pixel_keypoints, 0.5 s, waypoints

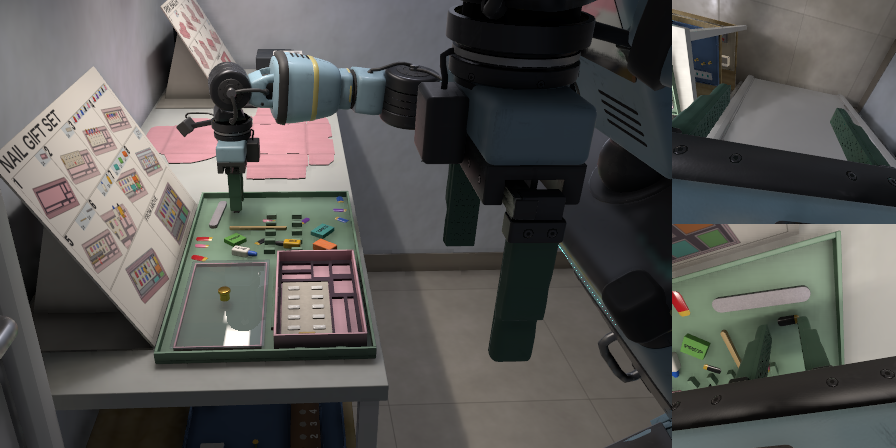R -180 -45 1170, -1 89 45, -5 -45 89, 30. L 87 31 384, -2 89 46, 5 46 -88, 110. Base. Camera 536, 2 -89 -46

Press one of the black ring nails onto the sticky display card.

R396371506398473506401455506 L674278499 B500500500
